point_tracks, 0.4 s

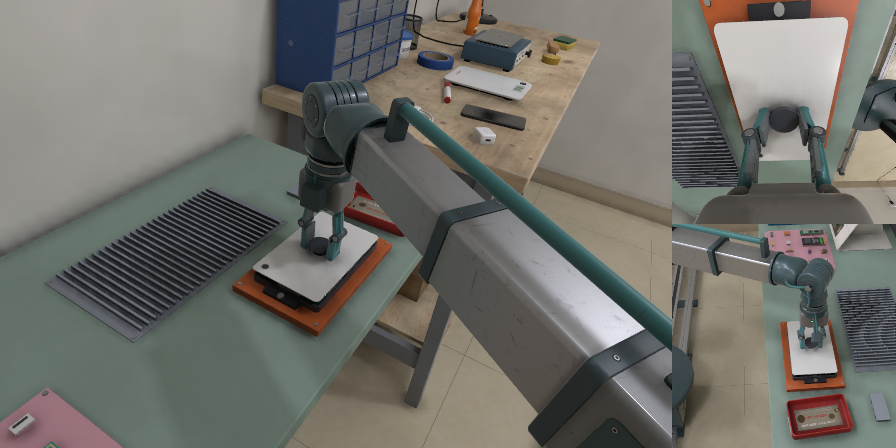R -25 32 737, -11 80 58, 85 38 -36, 36. Camera 509, 10 -80 -58
0: (326.7, 178.2, 0.667)
1: (305.1, 236.1, 0.747)
2: (334.4, 249.9, 0.727)

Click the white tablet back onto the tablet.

0: (326.8, 180.5, 0.669)
1: (307.8, 239.1, 0.748)
2: (332.0, 250.3, 0.731)
